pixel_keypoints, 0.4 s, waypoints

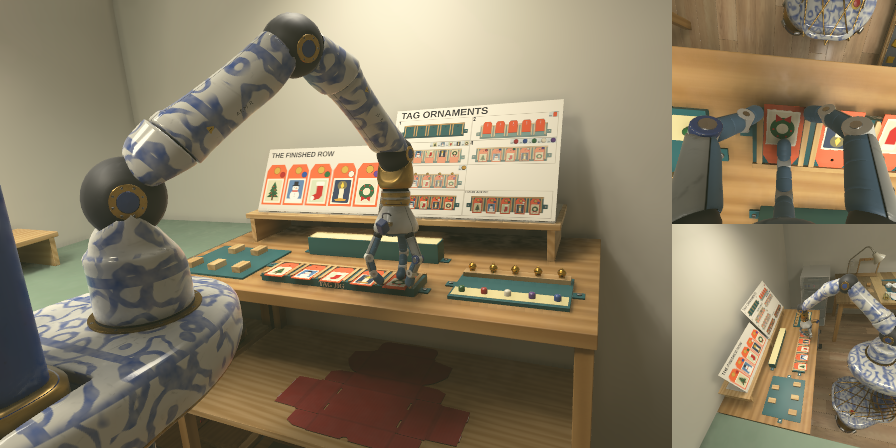R 126 110 1021, 3 99 10, -60 -7 80, 48, tips 0 -35 146, 30 17 147, -23 13 144. Base. Camera 1248, -9 -97 -24

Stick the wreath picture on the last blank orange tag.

R558494497573585491545577501t500500500i501501500m482510504 B500500500
